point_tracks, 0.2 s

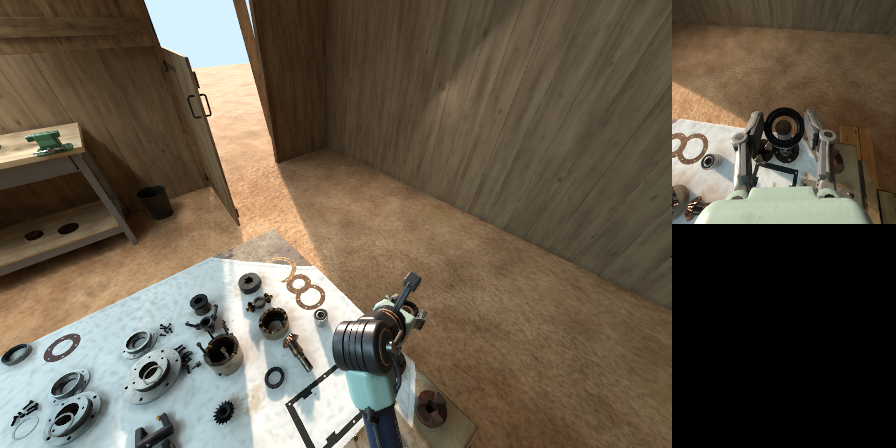R 162 190 569, 52 5 85, 77 40 -49, 52. Base. Camera 1556, 0 -77 -63
0: (388.6, 322.5, 0.467)
1: (392.5, 298.2, 0.587)
2: (421.7, 316.4, 0.551)
base: (0.000, 0.000, 0.000)

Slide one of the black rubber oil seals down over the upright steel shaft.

0: (386.5, 329.1, 0.482)
1: (390.7, 304.1, 0.602)
2: (418.9, 322.1, 0.567)
